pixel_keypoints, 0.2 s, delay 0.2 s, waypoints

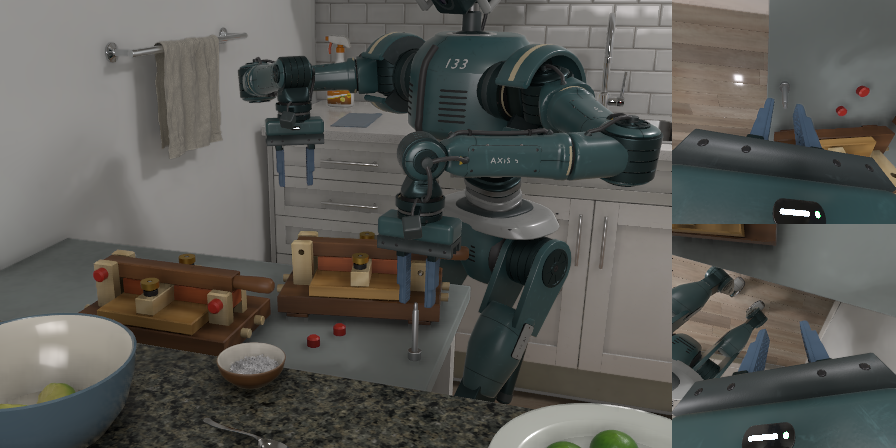R -80 -89 1477, 1 95 30, -99 6 -14, 44. L 119 105 1089, 1 95 31, -90 -13 42, 28. Base. Camera 543, -1 -95 -31

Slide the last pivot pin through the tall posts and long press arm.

R457343500475432500443434500 L581514507563624507594633507 B500500500
